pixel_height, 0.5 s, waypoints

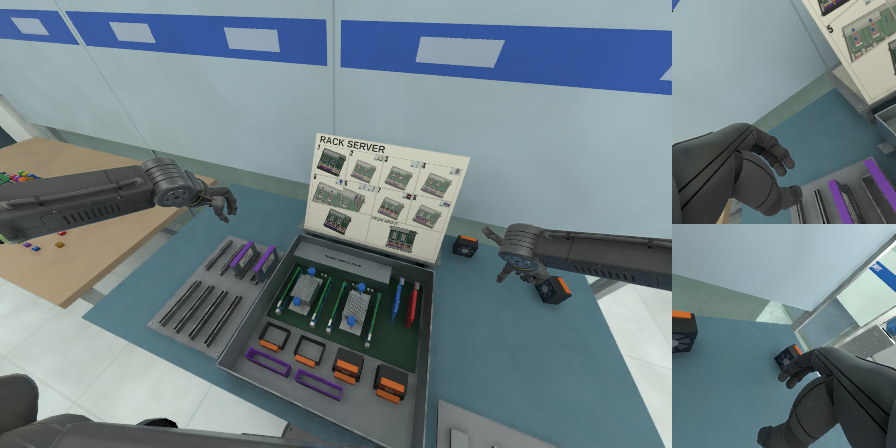R 458 519 307, 1 100 0, 97 -1 23, 52, tips 12 7 104, 20 72 105, 6 72 105, -9 33 56, -18 33 50. L -289 420 435, 0 100 0, -8 0 -100, 18, tips 13 -24 104, 20 -54 105, 6 -55 105, -8 -34 56, -18 -33 50. Base. Camera 635, 0 72 69, 100 0 0

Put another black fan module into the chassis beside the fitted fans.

R566274108501545501501t500500500i500500500m499501500r500500500l500500500 L228214216500500500501t500499500i500499501r500500500l500500500 B500500500
